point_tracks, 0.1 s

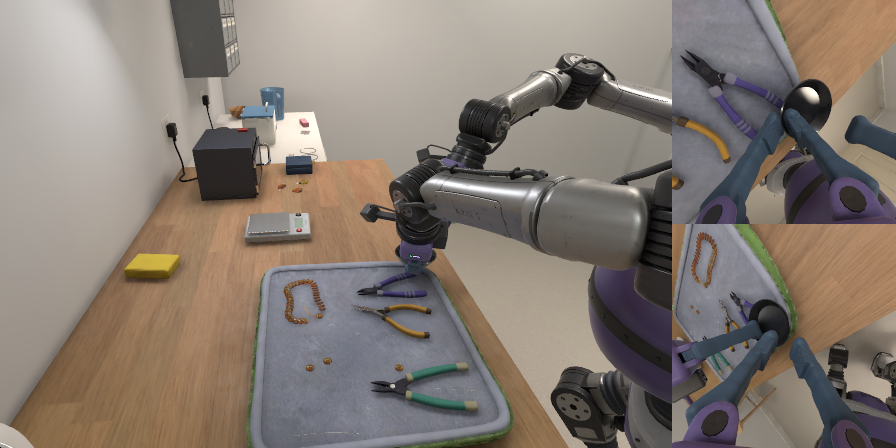R 191 4 743, -37 91 19, 72 15 68, 18. L 142 70 703, 11 55 83, 20 -83 52, 3. Camera 465, -1 -88 -48
0: (462.2, 166.0, 0.720)
1: (429.5, 223.4, 0.730)
2: (440.2, 226.3, 0.755)
10: (417.5, 225.7, 0.603)
11: (414.0, 256.2, 0.709)
12: (412.7, 267.6, 0.697)

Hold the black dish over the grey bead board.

0: (462.3, 166.6, 0.720)
1: (429.5, 223.9, 0.730)
2: (440.2, 226.9, 0.755)
10: (417.1, 225.5, 0.604)
11: (414.2, 256.9, 0.708)
12: (413.1, 266.6, 0.698)
